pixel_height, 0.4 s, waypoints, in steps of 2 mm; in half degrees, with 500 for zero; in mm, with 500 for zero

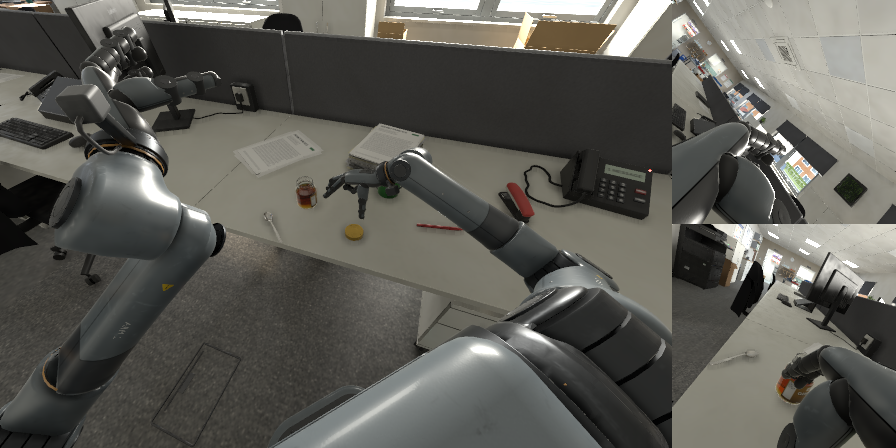R 26 475 500, -33 94 -8, -81 -24 53, 96, tips 17 -13 122, 29 106 123, 6 107 125, -13 40 67. L -216 92 360, 39 -13 91, 90 23 -36, 96, tips 17 13 122, 29 -106 124, 6 -107 125, -18 -107 121. Camera 1304, 0 75 66, 100 0 0

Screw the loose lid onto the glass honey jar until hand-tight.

R347211412515439477500t500500500i500500500m500500500r500500500 L169062606
